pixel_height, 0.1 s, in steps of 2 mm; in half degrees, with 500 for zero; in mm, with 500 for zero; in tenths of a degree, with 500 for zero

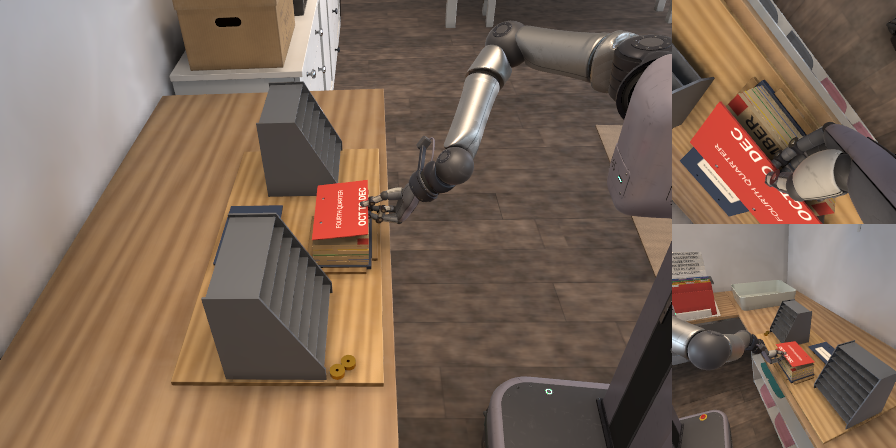R 21 700 901, -99 8 8, 8 99 6, 0, tips 13 35 104, 19 45 105, 4 44 104, -8 32 49. Base. Camera 1561, -4 64 77, 100 6 0

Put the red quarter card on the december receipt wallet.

R365205430500500497500t503521490i499491495m501493496r500500500
